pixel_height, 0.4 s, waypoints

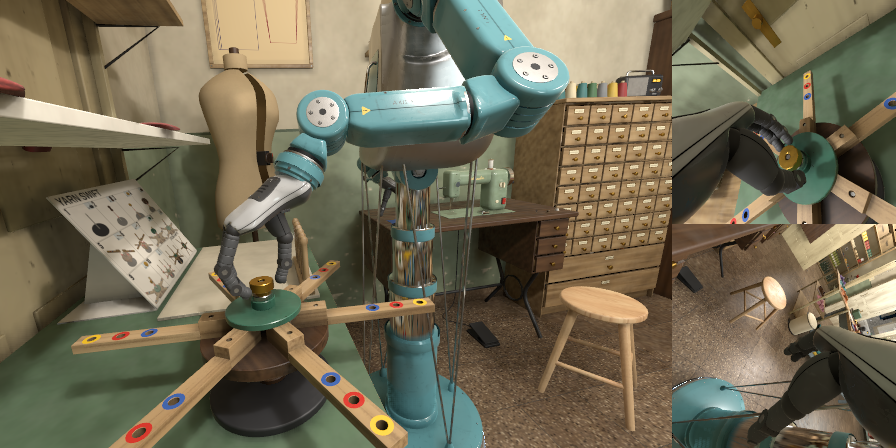R 215 250 1152, -3 96 -28, 100 4 3, 96, tips 15 -12 123, 21 106 124, 4 106 125. L -106 165 386, 0 100 1, 78 -1 62, 39, tips 16 -20 124, 24 -74 125, 7 -74 125. Base. Camera 329, -1 24 97, 100 5 0

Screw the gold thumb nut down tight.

R396212079t500500500 L260279164499412500501t501500500i500501500m500500500
